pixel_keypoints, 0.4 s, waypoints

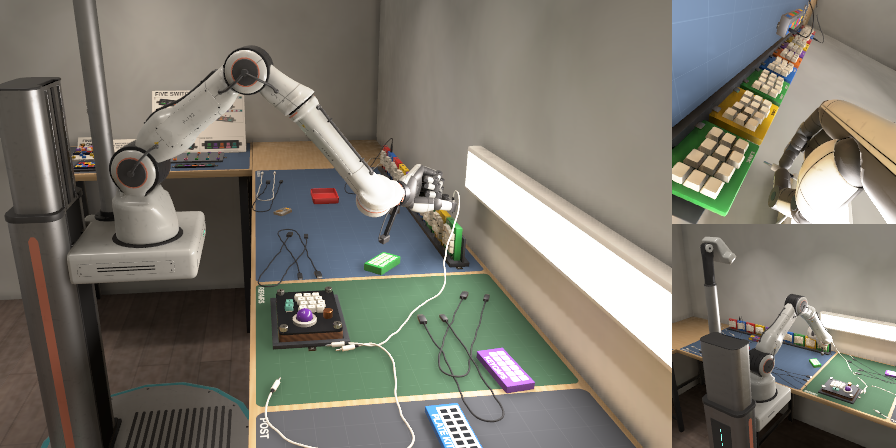R 321 -59 1621, 97 15 20, -13 -37 92, 0, tips 26 53 155, 26 76 157, 10 64 88, -14 62 78, -32 60 71. Base. Camera 659, 1 -94 -35

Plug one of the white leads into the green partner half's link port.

R575457500618469500616465500t503516490i503488493m500501500r500501500l500500499 B500500500
